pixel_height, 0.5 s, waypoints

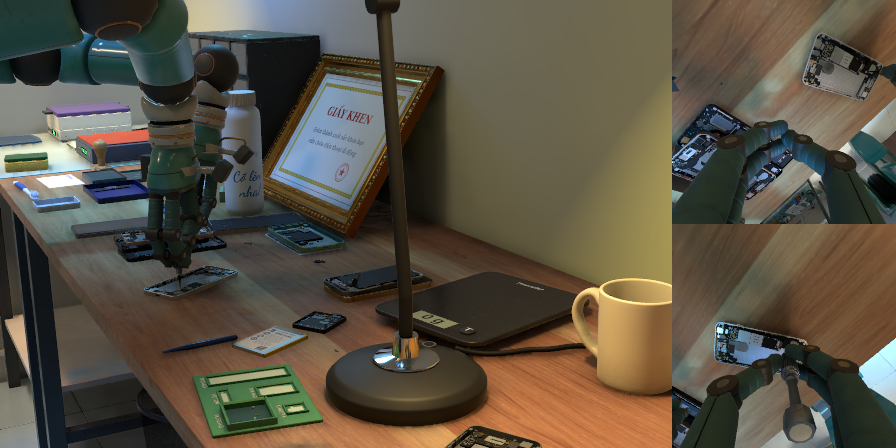R -214 337 1183, 0 100 0, -32 0 -95, 3, tips 0 -9 145, 12 9 146, -12 13 145. L -231 335 1341, -20 95 -23, -33 -29 -90, 0, tips 0 6 145, 12 -4 146, -12 -3 146. Base. Camera 391, -1 25 97, 100 2 0

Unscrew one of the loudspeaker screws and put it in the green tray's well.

R179248062500531500497t500514493i500495498m500483492 L185223057499500499500t500498498i500502499m500501499 B501500500
